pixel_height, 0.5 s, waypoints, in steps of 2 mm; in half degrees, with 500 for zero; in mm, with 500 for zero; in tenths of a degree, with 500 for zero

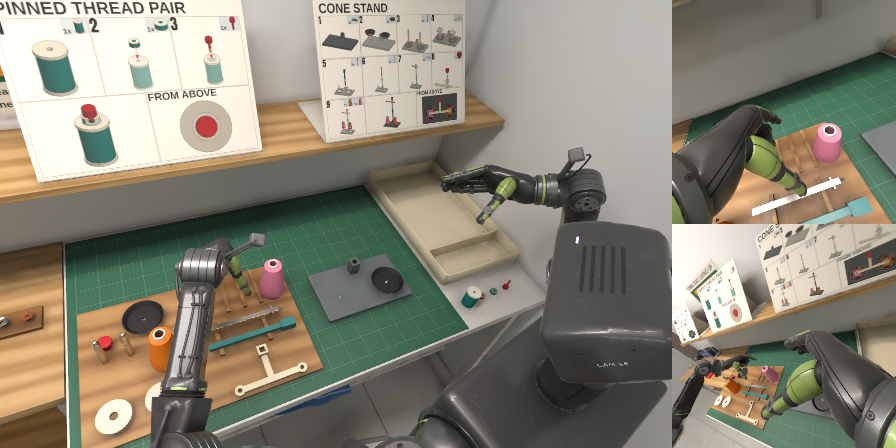R 328 499 609, -82 42 -38, -42 0 91, 96, tips 15 -12 123, 21 106 124, 4 106 125, -13 107 122, -28 104 102. L -119 743 569, 34 92 18, 45 1 -89, 72, tips 15 12 123, 15 -105 124, 6 -44 74, -10 -40 66, -21 -39 60. Base. Camera 1681, 10 70 71, 99 -14 0

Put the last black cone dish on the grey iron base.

R462198591t500500500i500500500m500500500r500500500l500500500 L145296451499476500499t500500500i500500500m500500500r500500500l500500500 B500500500
